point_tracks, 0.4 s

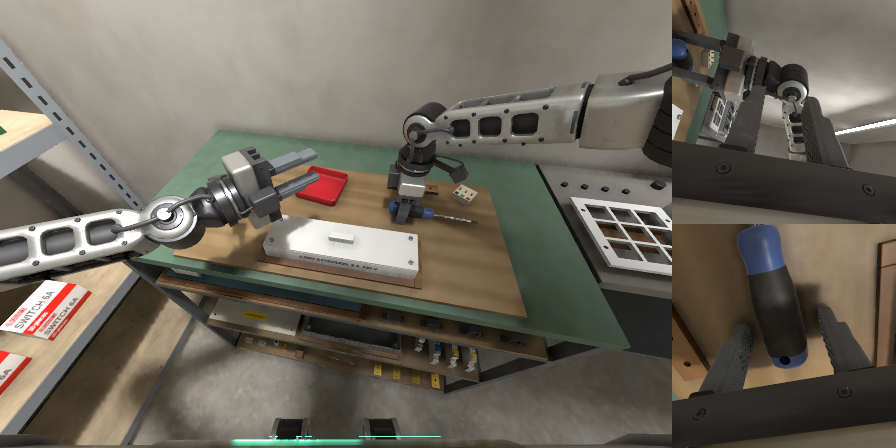R 154 -35 579, 0 64 77, -20 75 -63, 57. L -44 -94 403, 81 -45 37, -3 -67 -74, 33. Base. Head 0 50. Camera 450, 0 -64 -77
0: (412.5, 166.8, 0.487)
1: (400.6, 197.0, 0.603)
2: (399.7, 220.3, 0.555)
10: (238.5, 195.7, 0.358)
11: (306.5, 151.8, 0.383)
12: (310.1, 178.9, 0.422)
base: (0.000, 0.000, 0.000)
head: (-0.001, 0.879)

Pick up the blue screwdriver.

0: (412.8, 166.6, 0.486)
1: (400.6, 202.5, 0.590)
2: (400.2, 213.7, 0.567)
10: (238.5, 195.7, 0.358)
11: (306.4, 151.9, 0.383)
12: (310.1, 178.9, 0.422)
head: (0.000, 0.878)
